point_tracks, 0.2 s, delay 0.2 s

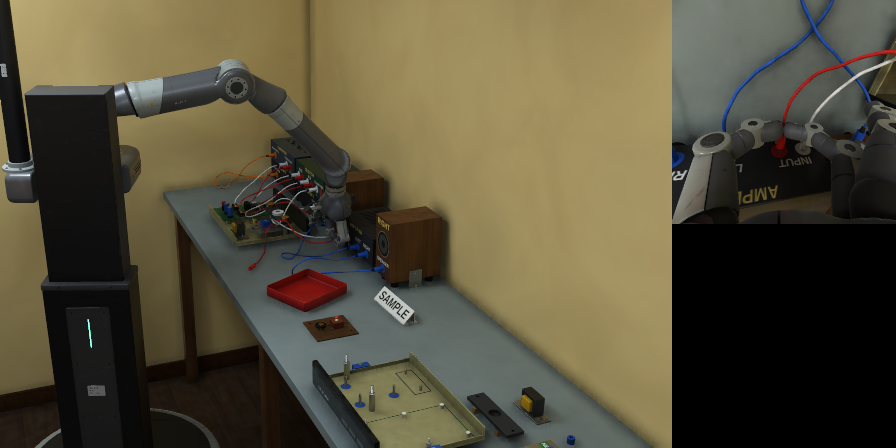R -4 49 2684, -1 83 56, -42 -51 75, 0, tips 0 -13 159, 30 109 169, 0 9 160, -30 109 169. Base. Camera 1860, 0 -93 -36
0: (334.3, 206.4, 2.617)
1: (335.2, 240.5, 2.676)
2: (332.5, 237.1, 2.691)
3: (0.000, -0.013, 0.159)
4: (0.030, 0.109, 0.169)
5: (0.000, 0.009, 0.160)
6: (-0.030, 0.109, 0.169)
base: (0.000, 0.000, 0.000)

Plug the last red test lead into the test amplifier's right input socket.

0: (334.0, 206.4, 2.616)
1: (338.0, 239.6, 2.679)
2: (335.2, 236.3, 2.694)
3: (0.000, -0.009, 0.156)
4: (0.030, 0.107, 0.170)
5: (0.000, 0.005, 0.158)
6: (-0.030, 0.107, 0.170)
